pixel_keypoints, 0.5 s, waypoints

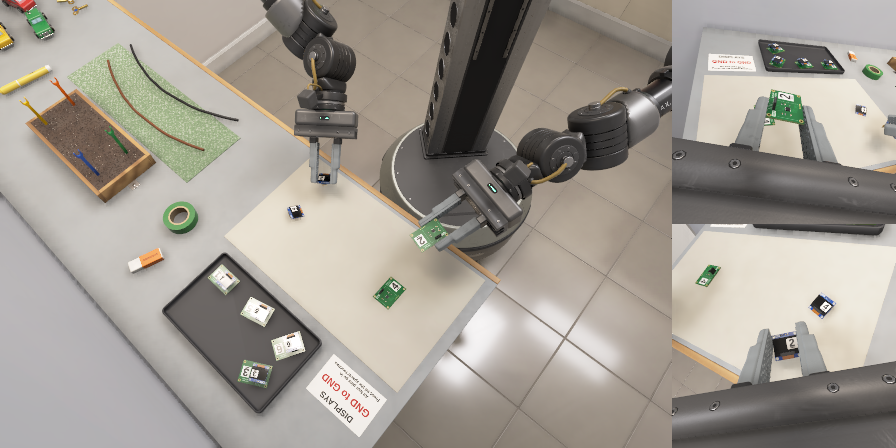R -22 -89 810, -5 98 17, -98 -8 16, 26. L 155 14 678, -81 57 12, -49 -77 41, 34. Camera 1556, -4 -45 -89

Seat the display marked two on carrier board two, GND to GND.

R495331365521434393509438387 L661446500593504489601519510
